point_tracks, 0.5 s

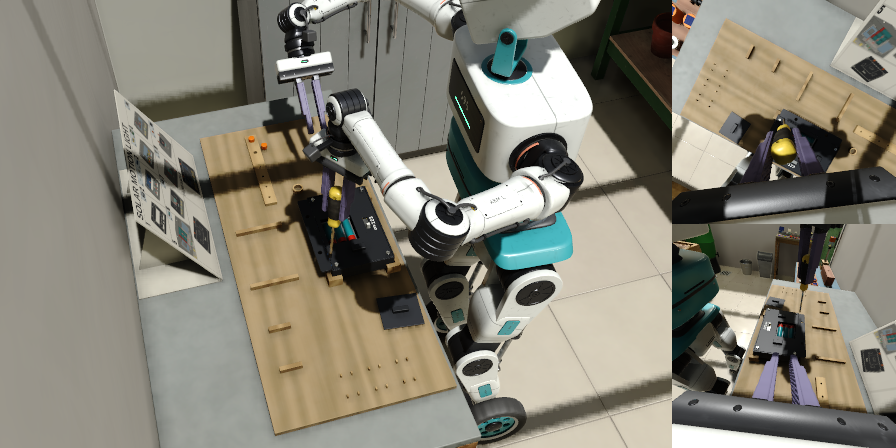R -44 -225 1845, 21 98 2, -96 21 -18, 20. L 0 -31 1635, -8 71 70, -79 -47 39, 33. Base. Camera 2312, 0 -65 -76
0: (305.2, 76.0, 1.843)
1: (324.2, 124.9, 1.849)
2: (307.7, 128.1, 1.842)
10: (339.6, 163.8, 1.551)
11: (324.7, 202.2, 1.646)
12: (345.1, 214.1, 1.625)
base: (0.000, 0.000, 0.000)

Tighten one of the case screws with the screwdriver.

0: (305.2, 75.9, 1.843)
1: (324.2, 124.9, 1.848)
2: (307.7, 128.1, 1.841)
10: (335.9, 175.7, 1.535)
11: (330.4, 215.5, 1.628)
12: (340.1, 217.1, 1.625)
